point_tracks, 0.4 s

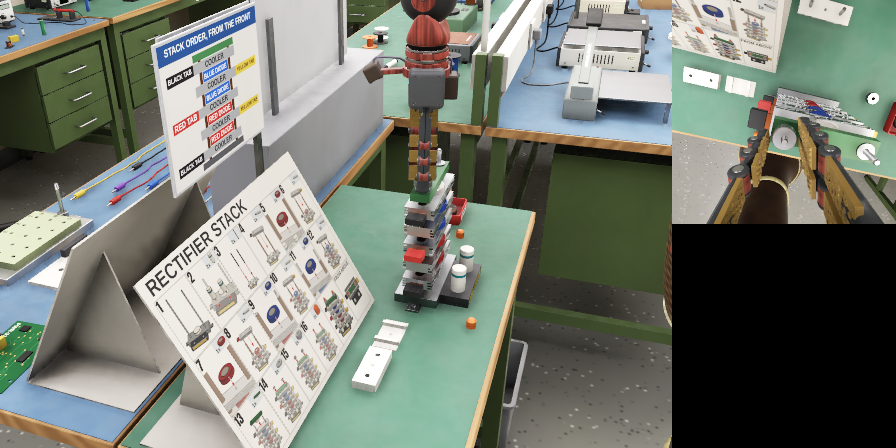R 139 -81 1114, 3 88 47, 9 -47 88, 35. Camera 703, -2 -88 -48
0: (424.2, 100.3, 1.057)
1: (422.1, 179.8, 1.090)
2: (421.3, 165.8, 1.138)

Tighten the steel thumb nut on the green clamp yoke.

0: (424.6, 100.4, 1.057)
1: (430.3, 179.2, 1.091)
2: (414.5, 166.4, 1.136)
